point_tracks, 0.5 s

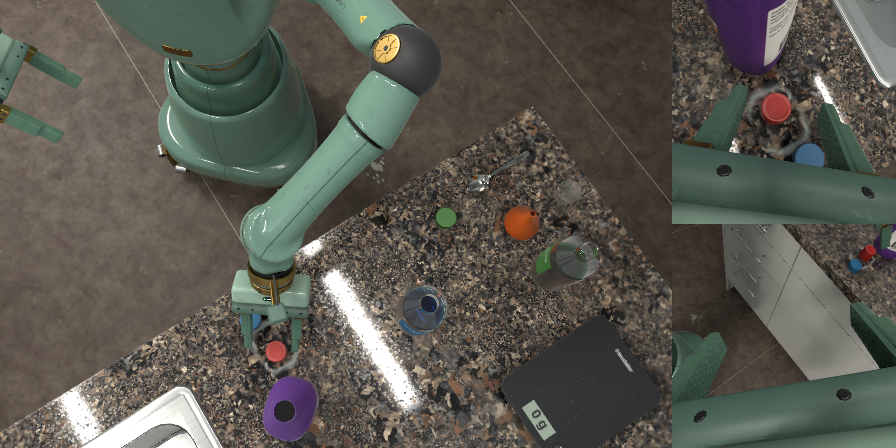R -408 -176 978, 75 40 53, 2 78 -62, 110. L -100 182 1027, -5 82 57, -100 -8 2, 62. Camera 1125, 0 -24 -97
0: (-21.9, 62.5, 0.915)
1: (71.7, 76.9, 1.019)
2: (50.6, 135.6, 0.938)
10: (270.7, 280.4, 0.959)
11: (245.0, 337.3, 1.028)
12: (297.3, 341.5, 1.026)

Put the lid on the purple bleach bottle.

0: (-21.9, 62.7, 0.915)
1: (71.6, 77.1, 1.019)
2: (50.5, 135.8, 0.938)
10: (273.0, 290.5, 0.991)
11: (247.8, 344.9, 1.060)
12: (298.6, 349.1, 1.059)
